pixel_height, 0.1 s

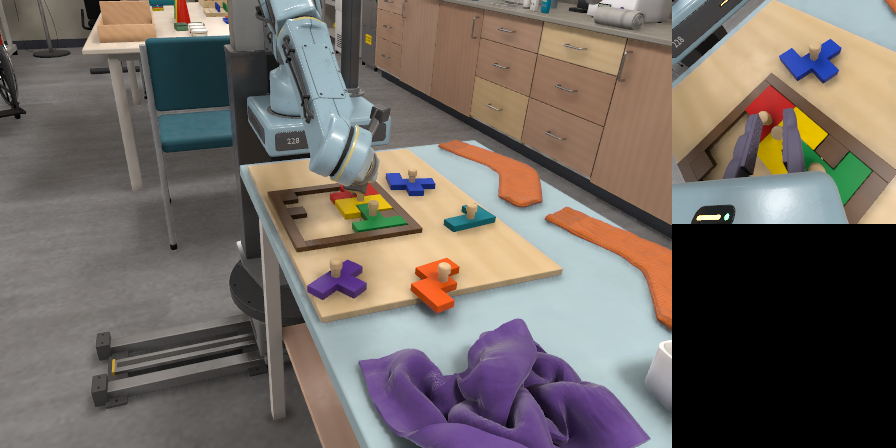R 65 360 856, 29 52 81, 94 0 -34, 25. Camera 437, 1 47 88, 100 -1 0

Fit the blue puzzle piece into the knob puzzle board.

R375165085483474503500
